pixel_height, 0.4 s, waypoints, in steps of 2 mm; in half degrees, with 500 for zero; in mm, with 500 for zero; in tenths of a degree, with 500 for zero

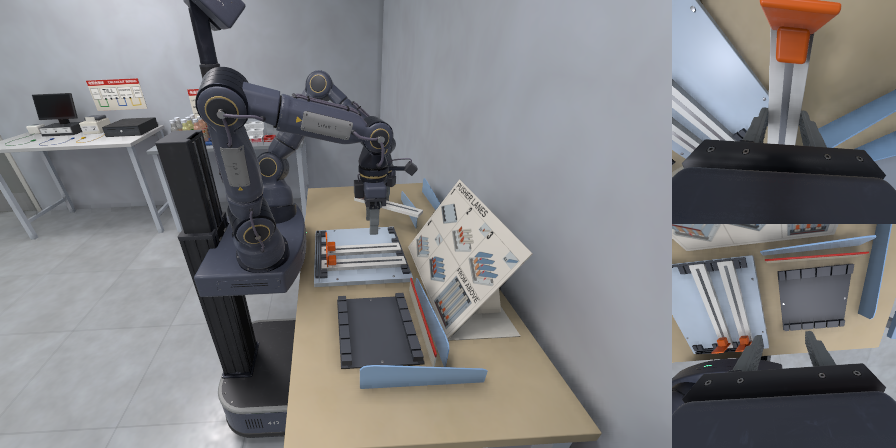R 77 408 702, 0 100 0, 4 0 -100, 60. L 164 563 1130, 1 100 0, 60 0 80, 43. Base. Camera 1500, -2 50 86, 100 4 0

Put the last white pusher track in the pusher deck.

R371222546 L362211469500448501488 B500500500
